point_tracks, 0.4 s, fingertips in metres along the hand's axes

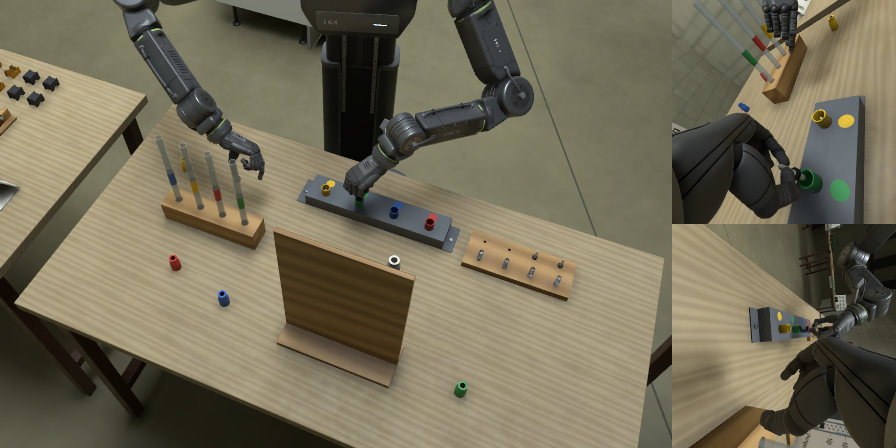R -208 -114 1517, 7 92 38, 99 -10 8, 26, tips 13 13 104, 12 66 105, 6 37 62, -8 34 56, -18 33 50. L 54 -79 1517, -3 58 82, 92 -30 24, 0, tips 14 -28 90, 16 -43 91, 6 -37 60, -8 -33 53, -17 -33 48. Base. Camera 1287, 0 -57 -82
0: (241.8, 126.2, 1.472)
1: (238.4, 176.4, 1.515)
2: (257.5, 174.5, 1.518)
3 thumb: (0.013, 0.013, 0.104)
4 index: (0.012, 0.066, 0.105)
5 middle: (0.006, 0.037, 0.062)
6 ring: (-0.008, 0.034, 0.056)
7 little: (-0.018, 0.033, 0.050)
10: (360.6, 156.9, 1.419)
11: (361.5, 188.9, 1.519)
12: (353.8, 191.3, 1.515)
13 thumb: (0.014, -0.028, 0.090)
14 index: (0.016, -0.043, 0.091)
15 middle: (0.006, -0.037, 0.060)
16 ring: (-0.008, -0.033, 0.053)
17 little: (-0.017, -0.033, 0.048)
base: (0.000, 0.000, 0.000)

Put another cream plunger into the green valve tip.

0: (241.9, 126.2, 1.472)
1: (238.5, 176.3, 1.515)
2: (257.5, 174.5, 1.518)
5 middle: (0.006, 0.037, 0.063)
10: (363.2, 162.0, 1.435)
11: (361.3, 193.6, 1.535)
12: (353.8, 195.7, 1.529)
13 thumb: (0.015, -0.030, 0.089)
14 index: (0.016, -0.042, 0.091)
15 middle: (0.005, -0.037, 0.060)
16 ring: (-0.008, -0.034, 0.054)
